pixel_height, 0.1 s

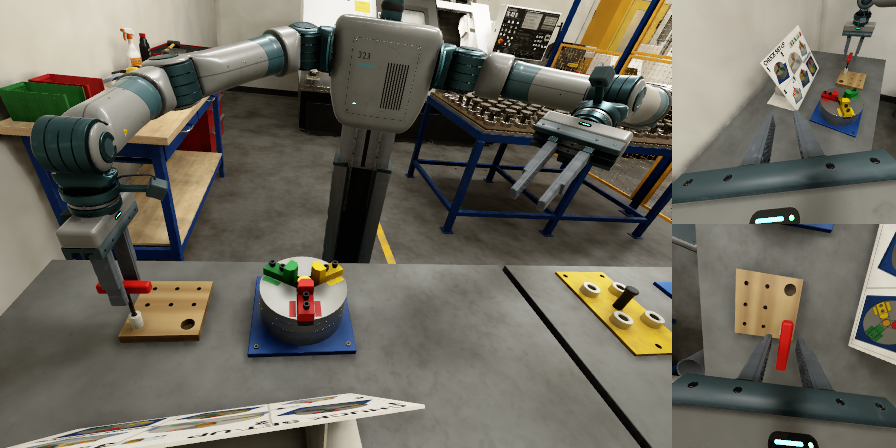R -317 447 402, 0 100 0, 12 0 -99, 42. L 343 215 458, -63 54 -55, -66 1 75, 32. Base. Camera 567, 7 56 83, 99 -12 0

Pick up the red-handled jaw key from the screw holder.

R124287120500500500460 L529194353 B500500500
